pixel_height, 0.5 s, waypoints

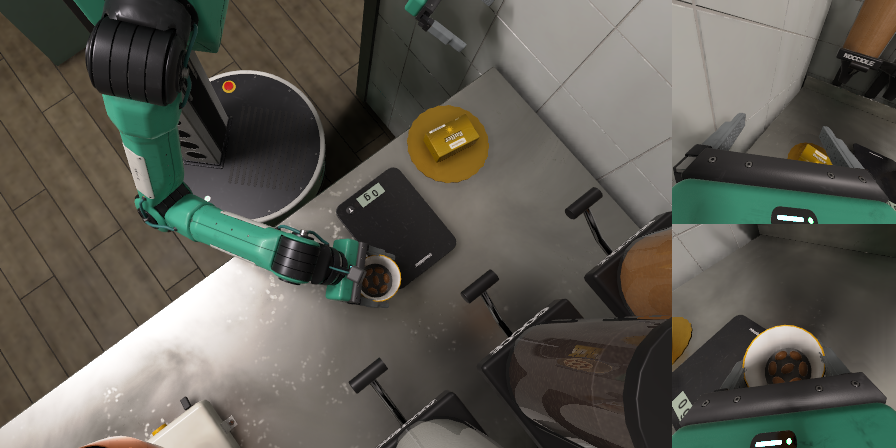R 98 998 94, 79 61 -12, -15 -1 -99, 83. L 261 863 568, 82 24 -52, -52 -6 -85, 110. Camera 1072, 0 98 20, 100 0 0

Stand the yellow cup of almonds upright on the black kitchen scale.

R408232066501481500497 L472020208500500500500
